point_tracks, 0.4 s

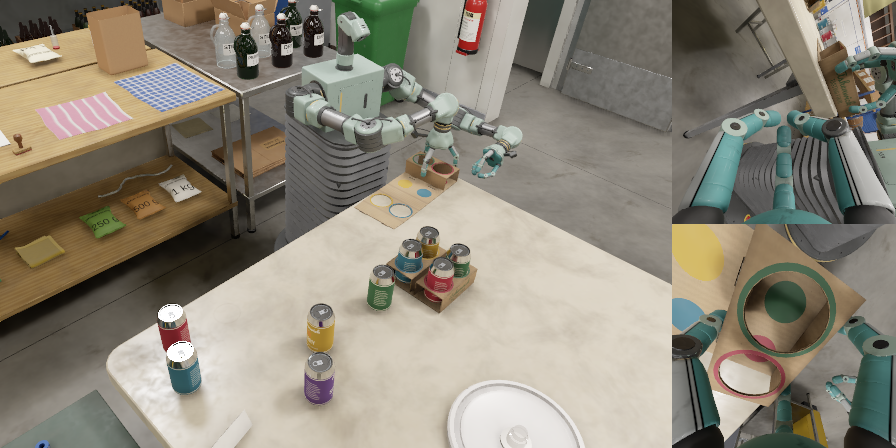R 357 -211 1971, -5 78 63, 65 -45 61, 118, tips 0 -72 146, 55 33 146, -57 33 146. L 548 -200 2101, -67 63 -39, -14 -63 -76, 9, tips 0 13 147, 11 -6 146, -11 -6 146. Base. Camera 2012, 5 -78 -63
0: (439.4, 135.4, 1.896)
1: (423.2, 172.0, 1.929)
2: (443.8, 157.4, 2.013)
3: (0.000, -0.072, 0.146)
4: (0.055, 0.033, 0.146)
5: (-0.057, 0.033, 0.146)
10: (494.5, 153.3, 2.149)
11: (477.4, 168.5, 2.090)
12: (476.9, 173.9, 2.113)
13: (0.000, 0.013, 0.147)
14: (0.011, -0.006, 0.146)
15: (-0.011, -0.006, 0.146)
base: (0.000, 0.000, 0.000)

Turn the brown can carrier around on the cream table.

0: (439.4, 135.4, 1.896)
1: (425.7, 170.2, 1.939)
2: (441.4, 159.1, 2.003)
3: (0.000, -0.058, 0.149)
4: (0.037, 0.021, 0.148)
5: (-0.039, 0.023, 0.148)
10: (494.5, 153.3, 2.149)
11: (477.3, 168.5, 2.090)
12: (476.9, 173.9, 2.113)
14: (0.012, -0.006, 0.146)
15: (-0.011, -0.007, 0.147)
